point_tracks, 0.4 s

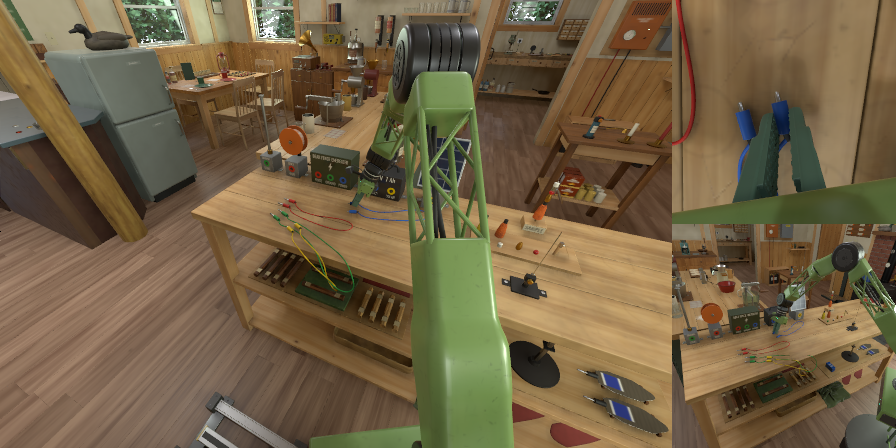R 73 -77 1083, -37 70 61, 11 -62 78, 12. Base. Head -6 38. Camera 1502, 0 -79 -62
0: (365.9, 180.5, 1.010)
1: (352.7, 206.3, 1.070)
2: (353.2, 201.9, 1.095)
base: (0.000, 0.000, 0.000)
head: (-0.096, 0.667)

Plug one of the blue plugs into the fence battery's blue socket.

0: (366.3, 174.8, 0.977)
1: (353.1, 197.8, 1.059)
2: (355.7, 195.6, 1.072)
